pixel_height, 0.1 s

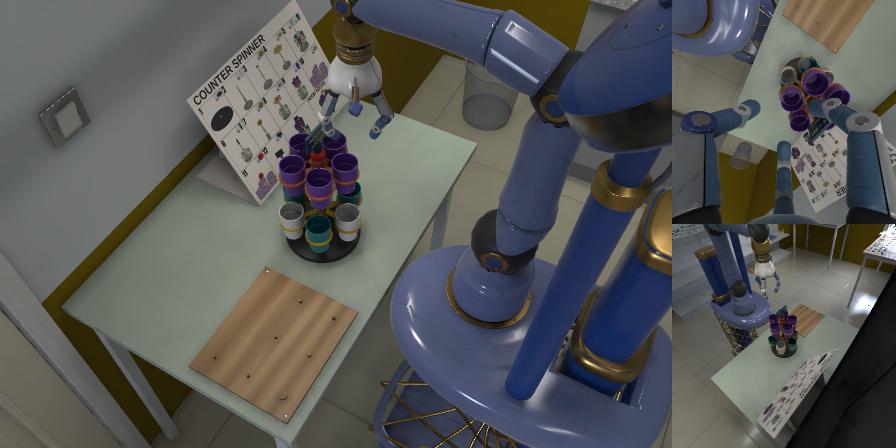R 14 774 814, 0 100 0, -86 0 51, 59, tips 0 -38 146, 32 19 147, -33 19 146. Base. Camera 1156, -2 79 61, 100 2 0

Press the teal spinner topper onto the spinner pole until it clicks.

done
